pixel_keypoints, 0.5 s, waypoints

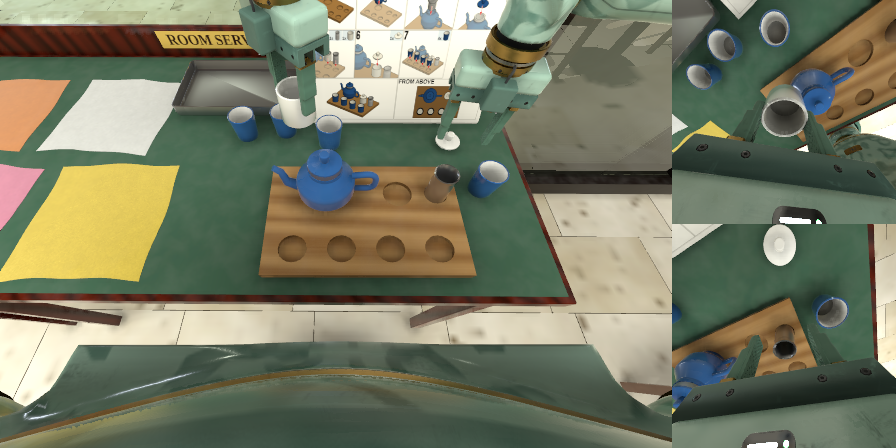R 222 -156 438, 0 46 89, 98 17 -9, 64. L -62 -193 378, -1 45 89, 66 67 -33, 54. Base. Head 0 63. Camera 1271, 0 -45 -89

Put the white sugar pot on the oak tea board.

R667220660609314630653331617 L605218489589375490560331495 B500500500
